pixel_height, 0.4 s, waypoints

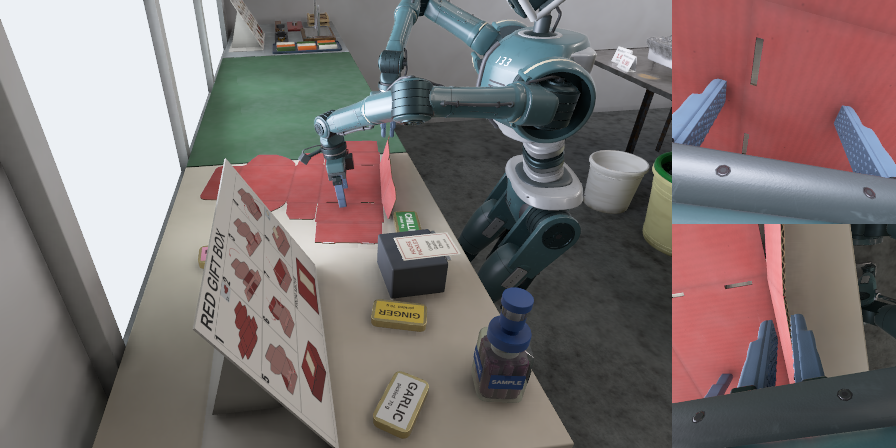R 145 558 1346, -1 100 0, 100 1 1, 14. L 7 661 1162, 17 99 -1, 5 0 100, 95. Base. Camera 678, -1 55 84, 100 2 0

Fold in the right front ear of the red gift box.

R407121129501463499497 L342197001500500499501 B500500500
